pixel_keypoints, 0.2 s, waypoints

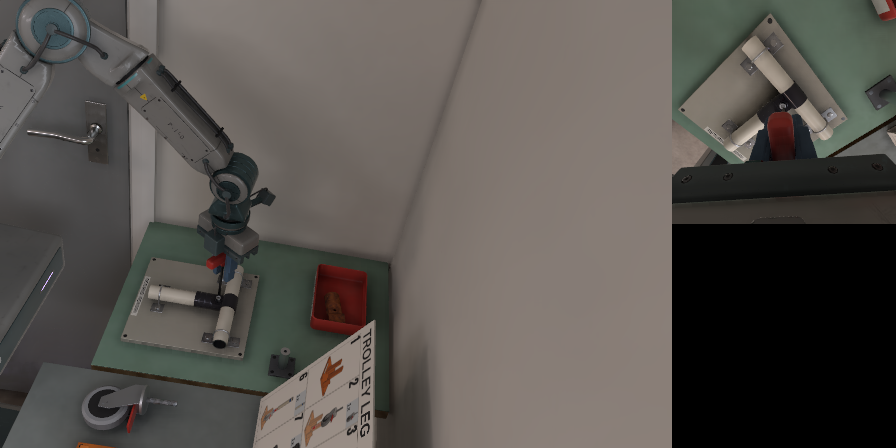R -213 89 1267, -19 74 64, 77 51 -37, 17. Base. Camera 1041, 19 -74 -65

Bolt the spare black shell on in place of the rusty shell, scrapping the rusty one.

R392500501383567498392573506 B500500500
